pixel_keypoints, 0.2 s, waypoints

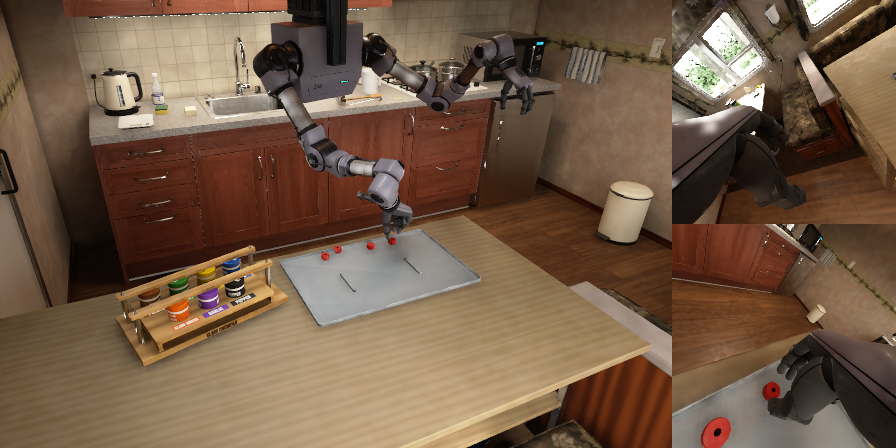R 185 26 1592, 0 88 48, 59 -38 71, 35, tips 15 22 125, 23 72 126, 5 71 125, -11 40 66, -27 38 59. L 630 -411 1723, 0 88 48, -64 -37 67, 66, tips 15 -6 125, 24 -88 125, 5 -87 126, -11 -40 66, -27 -38 59. Base. Camera 1673, 1 -88 -48

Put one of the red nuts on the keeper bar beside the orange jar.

R557462501550517498560506503t500500500i500500500m500500500r500500500l500500500 Lt500500500i500499500m500500499r500500499l500500500
